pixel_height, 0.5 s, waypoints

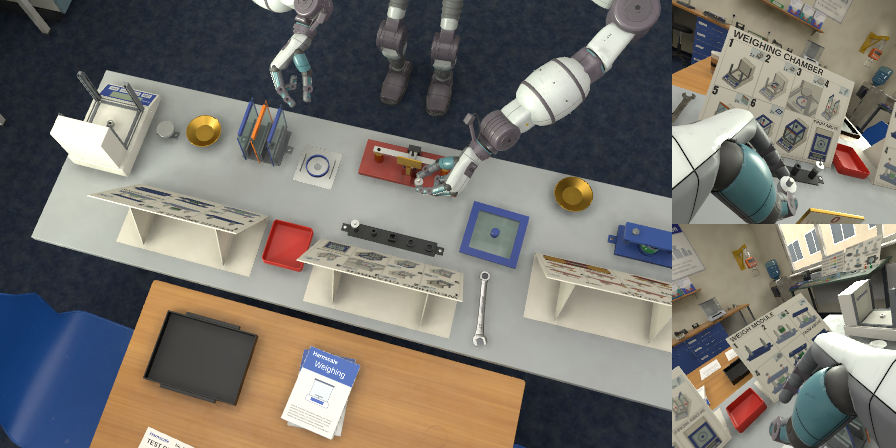R -202 1680 991, 25 58 -77, -95 -1 -32, 10, tips 21 36 154, 24 79 155, 9 55 93. L 134 1795 780, -81 58 9, 10 -2 100, 8, tips 21 -38 153, 23 -77 155, 9 -56 78. Base. Camera 1933, -6 94 34, 100 6 0

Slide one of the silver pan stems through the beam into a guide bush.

R297097253500500500501t500500500i500500500m500500500 L450155155501501500492t501489497i501511497m500500500 B500500500
